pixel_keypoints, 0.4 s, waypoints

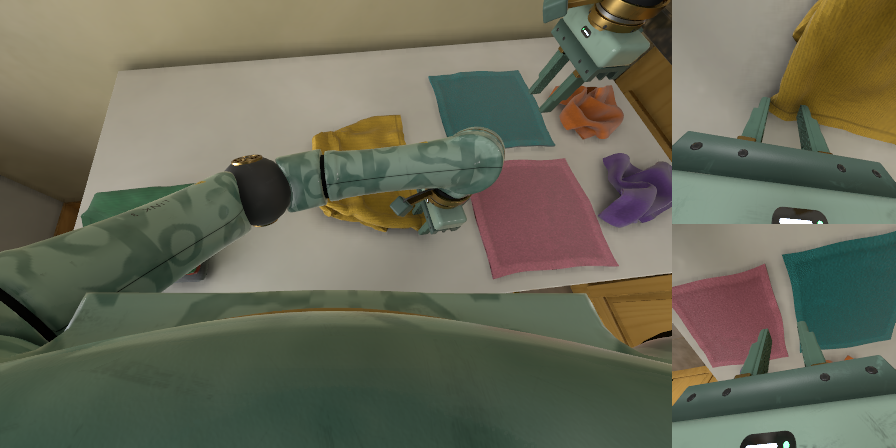R 368 -227 444, 1 37 93, -12 -92 37, 34. L 181 -8 530, 1 37 93, -16 -92 37, 36. Base. Head 0 69. Camera 1290, 0 -36 -93

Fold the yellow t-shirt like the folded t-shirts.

L605454506580476505587512505 B500500500
